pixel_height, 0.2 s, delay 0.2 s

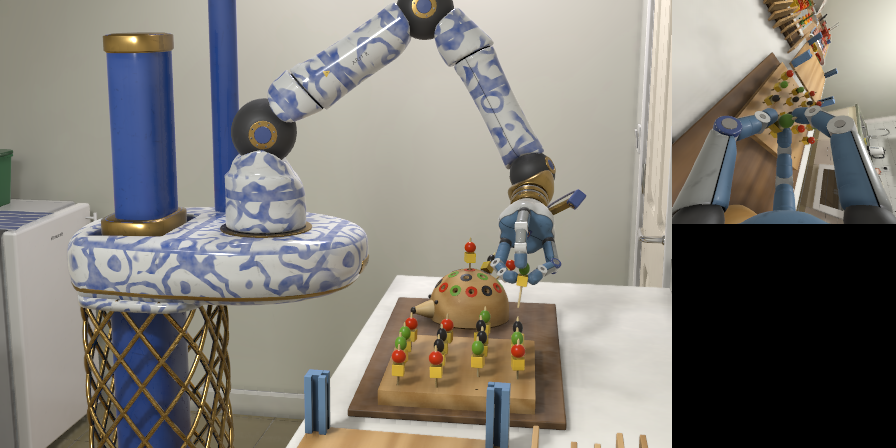R 270 372 1439, -21 44 -87, -92 -39 3, 18, tips 0 -17 147, 17 10 146, -12 8 146. Base. Camera 503, 0 20 98, 100 1 0

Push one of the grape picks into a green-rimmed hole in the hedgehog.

R531257138506488530486t500505498i496497498m504497498 B500500500
